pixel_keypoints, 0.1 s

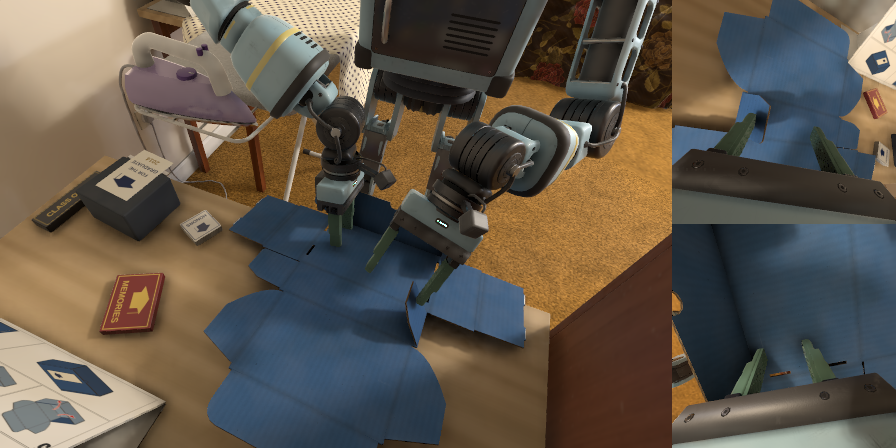R 11 13 697, 1 83 56, -37 52 -77, 49. L 90 81 537, -50 82 28, -84 -54 5, 76. Base. Camera 565, 4 -63 -78

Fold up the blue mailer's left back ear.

R504432511511500512497532508 L581484534516565534569610526 B500500500
